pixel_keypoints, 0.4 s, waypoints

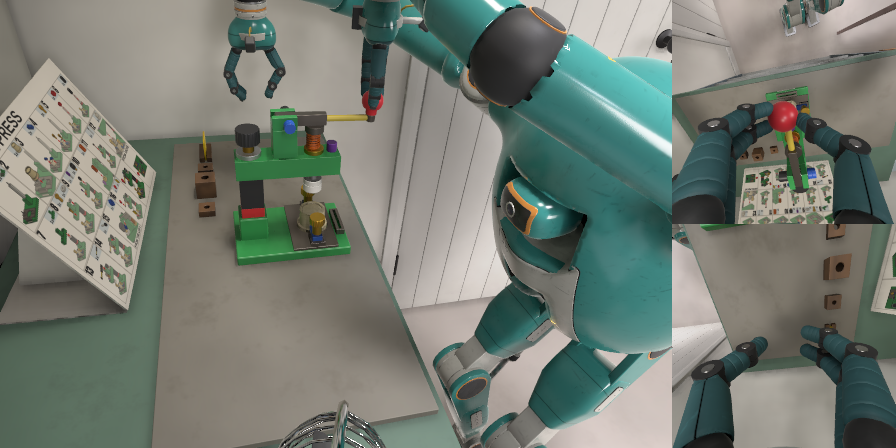R -165 -272 994, -4 79 61, -99 5 -14, 36, tips 0 -27 145, 12 26 146, -12 26 146. L 60 -211 790, -5 79 61, -2 61 -79, 23, tips 0 21 144, 12 -19 146, -12 -19 146. Base. Camera 599, 5 -79 -61

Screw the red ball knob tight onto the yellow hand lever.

R415210500433300500405301500t500499499i500500500m500499500 L542191500528308514541304489t500482493i500514495m500514495
